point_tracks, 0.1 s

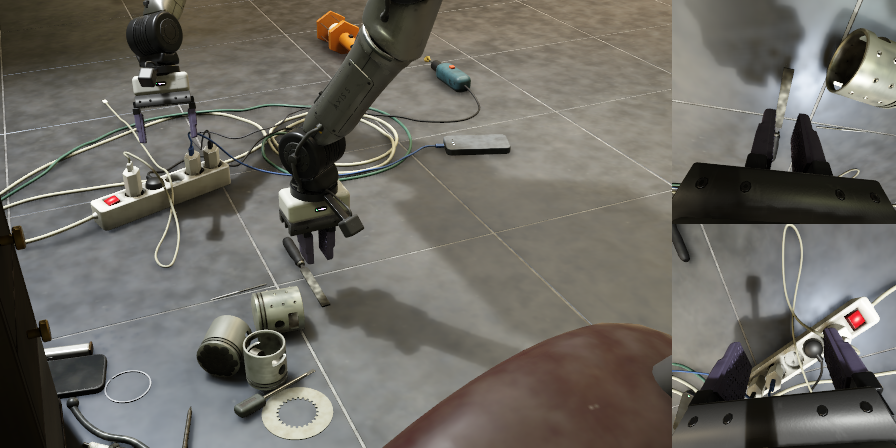R -298 -160 1397, 11 99 12, -98 13 -17, 78. L -30 39 1199, 2 85 53, -93 21 -30, 20. Base. Camera 747, -3 -85 -53
0: (157.8, 64.7, 1.383)
1: (195.0, 129.8, 1.406)
2: (139.2, 136.0, 1.389)
10: (312.6, 179.3, 1.136)
11: (303.0, 251.2, 1.193)
12: (327.6, 245.4, 1.206)
base: (0.000, 0.000, 0.000)

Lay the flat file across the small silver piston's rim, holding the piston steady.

0: (157.0, 64.1, 1.384)
1: (194.1, 129.2, 1.408)
2: (138.3, 135.4, 1.391)
10: (311.1, 179.4, 1.139)
11: (293.8, 252.8, 1.193)
12: (333.9, 243.4, 1.213)
